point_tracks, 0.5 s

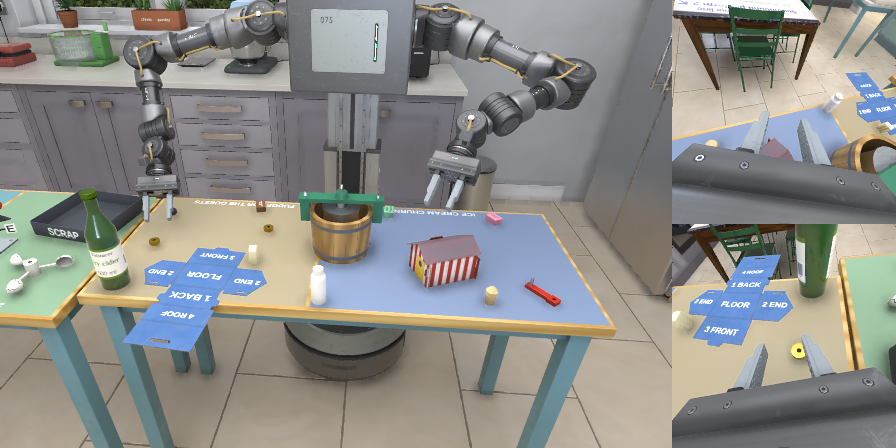R -499 -21 1227, 14 92 -37, -98 8 -17, 48. L 233 -49 991, -44 85 -29, -85 -28 45, 41. Base. Camera 702, 1 -85 -52
0: (157.5, 177.8, 1.271)
1: (169.8, 214.6, 1.233)
2: (144.2, 216.5, 1.221)
10: (457.0, 158.5, 1.026)
11: (425.4, 197.7, 1.004)
12: (450.9, 204.7, 0.977)
base: (0.000, 0.000, 0.000)

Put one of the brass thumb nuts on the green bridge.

0: (154.3, 182.9, 1.284)
1: (164.1, 219.5, 1.240)
2: (138.9, 220.9, 1.232)
10: (457.2, 158.6, 1.026)
11: (425.6, 197.8, 1.005)
12: (451.0, 204.7, 0.977)
